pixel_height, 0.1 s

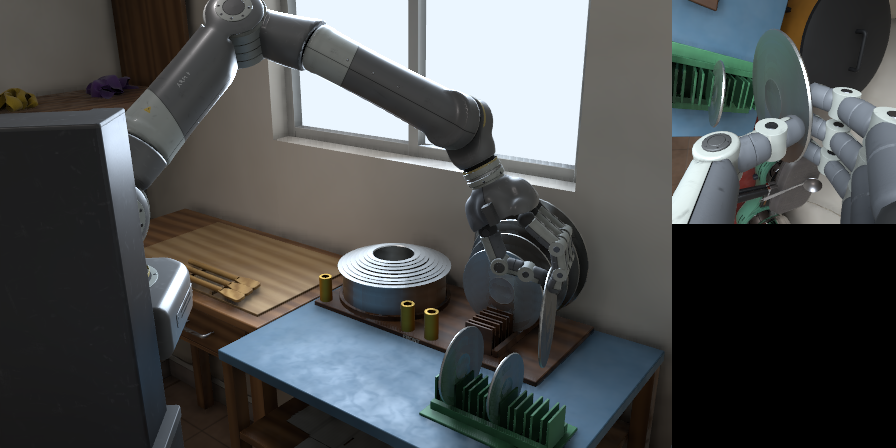R 302 456 984, 44 87 -20, 79 -49 -37, 0, tips 0 7 166, 30 27 177, 0 27 177, -30 27 177. Base. Camera 721, -1 34 94, 100 4 0

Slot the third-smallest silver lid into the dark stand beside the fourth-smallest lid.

R530271263500481499501t500502500i500496499m500496499r500496499 B500500500
